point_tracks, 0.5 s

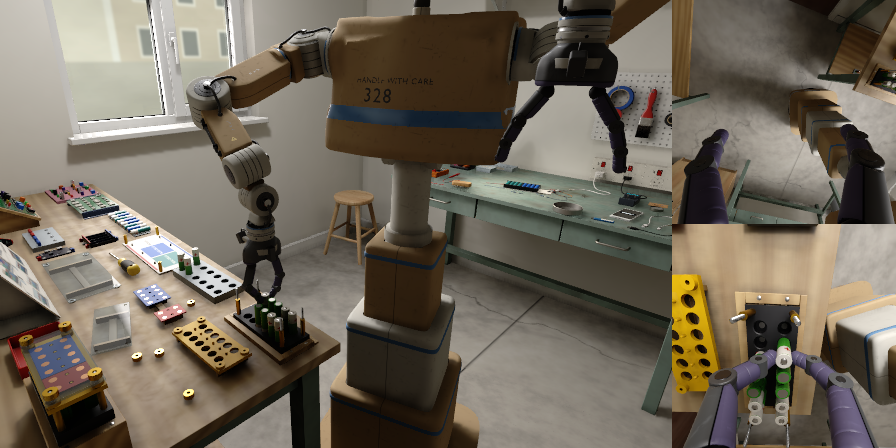R -160 163 959, 0 93 37, 72 -26 65, 12, tips 0 -15 145, 0 14 146. L 311 -93 590, 0 93 37, -90 -16 40, 126, tips 0 75 146, 0 -74 147. Base. Camera 1371, 0 -93 -36
0: (261.1, 246.8, 0.915)
1: (258.7, 297.3, 0.949)
2: (270.4, 292.1, 0.970)
3: (0.000, -0.015, 0.145)
4: (0.000, 0.014, 0.146)
10: (575.3, 65.0, 0.546)
11: (502.1, 151.9, 0.619)
12: (618.6, 161.7, 0.560)
13: (0.000, 0.075, 0.146)
14: (0.000, -0.074, 0.147)
base: (0.000, 0.000, 0.000)

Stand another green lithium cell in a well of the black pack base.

0: (261.7, 249.0, 0.917)
1: (261.5, 298.3, 0.954)
2: (268.7, 295.1, 0.967)
3: (0.000, 0.001, 0.138)
4: (0.000, -0.010, 0.135)
